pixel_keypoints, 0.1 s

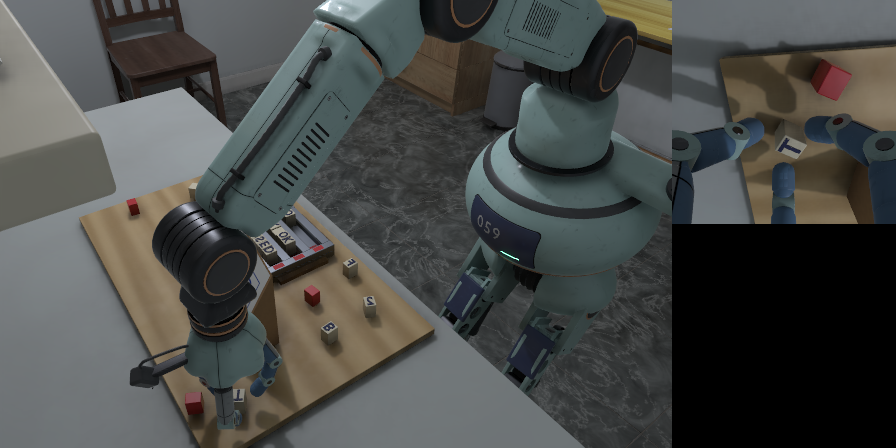R -123 214 669, 0 75 66, -2 -66 75, 35, tips 0 -25 146, 23 13 147, -23 12 147. Base. Camera 1429, 0 -78 -62

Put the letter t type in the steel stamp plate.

R387658489400776493401721488t500500500i499500500m500500500 B500500500
